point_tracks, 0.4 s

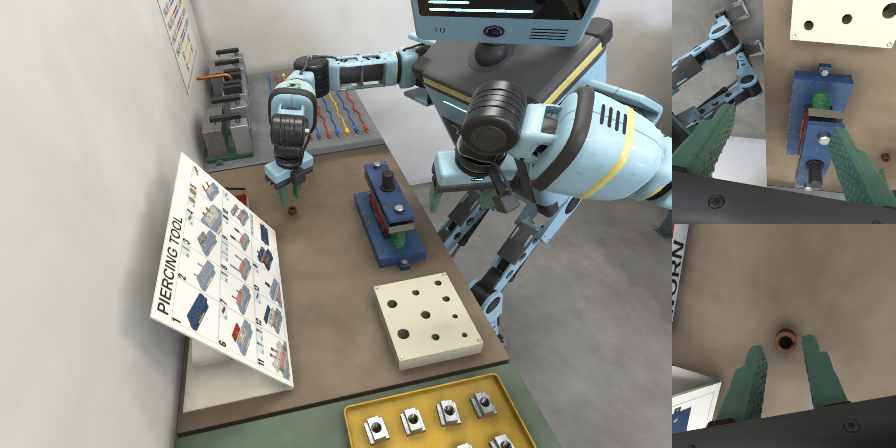R -119 -72 1038, -7 64 76, 75 -47 46, 30. L 214 -37 697, 5 47 88, -100 7 2, 77. Camera 681, -7 -75 -66
0: (288.2, 160.0, 0.946)
1: (281.2, 199.6, 1.026)
2: (296.8, 191.1, 1.050)
10: (475.5, 159.4, 0.592)
11: (430.0, 203.8, 0.698)
12: (486.0, 199.6, 0.696)

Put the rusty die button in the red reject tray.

0: (290.5, 174.3, 0.974)
1: (283.4, 211.9, 1.054)
2: (298.5, 203.4, 1.077)
10: (475.4, 159.4, 0.592)
11: (429.9, 203.7, 0.698)
12: (485.9, 199.6, 0.696)
